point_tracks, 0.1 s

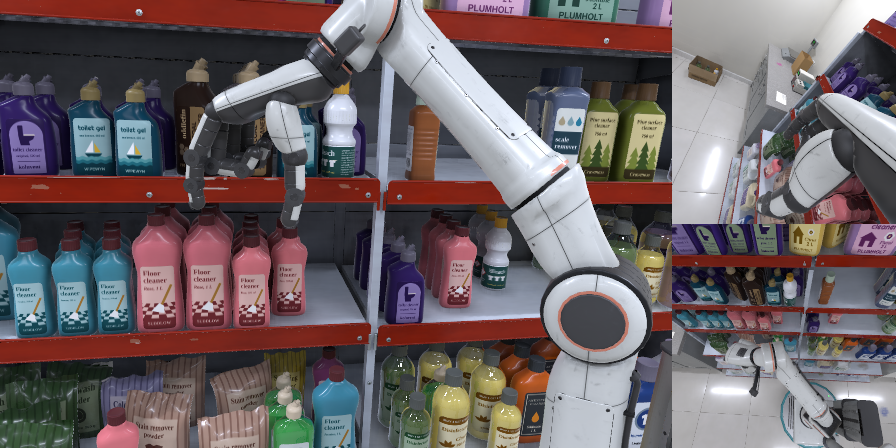R -122 -27 650, -16 96 22, -98 -19 11, 71, tips 22 1 177, 22 124 178, 9 62 105, -14 57 94, -30 56 84. Camera 1553, 4 -96 -26
0: (251.3, 106.8, 0.624)
1: (273.6, 208.5, 0.645)
2: (205.7, 195.3, 0.655)
3: (0.022, 0.001, 0.177)
4: (0.022, 0.124, 0.178)
5: (0.009, 0.062, 0.105)
6: (-0.014, 0.057, 0.094)
7: (-0.030, 0.056, 0.084)

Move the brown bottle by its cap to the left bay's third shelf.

0: (267.7, 104.3, 0.650)
1: (277.3, 202.3, 0.668)
2: (224.9, 187.2, 0.687)
3: (0.022, 0.011, 0.177)
4: (0.022, 0.113, 0.178)
5: (0.009, 0.062, 0.106)
